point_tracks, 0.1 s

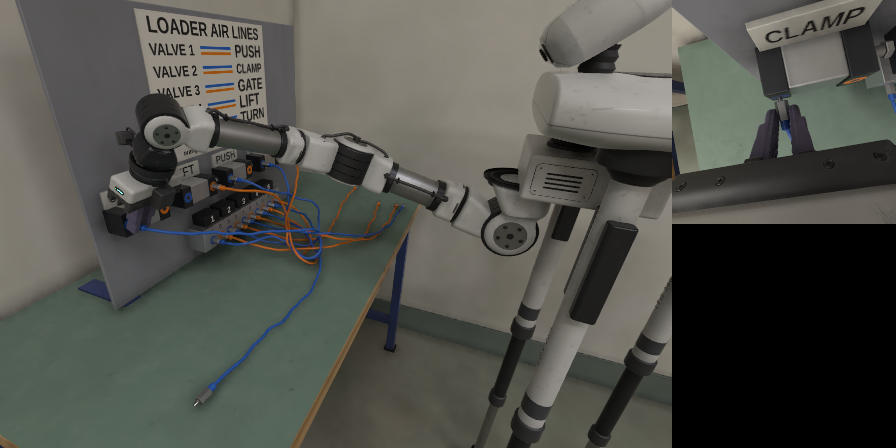R -368 -1 654, -47 69 55, 39 -40 83, 14. Base. Camera 503, 2 -90 -44
0: (149.5, 173.1, 0.588)
1: (130.1, 226.0, 0.640)
2: (145.8, 218.6, 0.669)
base: (0.000, 0.000, 0.000)

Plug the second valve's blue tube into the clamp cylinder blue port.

0: (146.2, 173.5, 0.592)
1: (130.1, 224.2, 0.650)
2: (139.4, 219.9, 0.667)
